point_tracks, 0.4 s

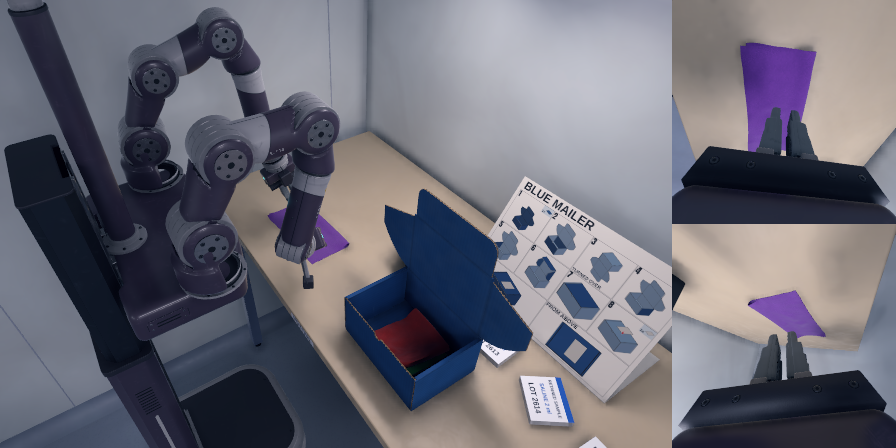R -65 48 1228, 10 2 99, -93 37 9, 13. L -124 -77 1389, 27 66 70, 82 -54 19, 13. Base. Camera 951, -3 -75 -66
0: (301.0, 243.2, 1.108)
1: (315.0, 239.6, 1.226)
2: (303.1, 244.4, 1.229)
10: (276.5, 164.6, 1.305)
11: (296.3, 192.8, 1.392)
12: (286.6, 198.9, 1.386)
base: (0.000, 0.000, 0.000)

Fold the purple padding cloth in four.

0: (304.2, 249.8, 1.098)
1: (317.4, 238.8, 1.215)
2: (304.9, 241.9, 1.218)
10: (301.6, 164.8, 1.295)
11: (314.5, 196.4, 1.382)
12: (304.5, 201.3, 1.372)
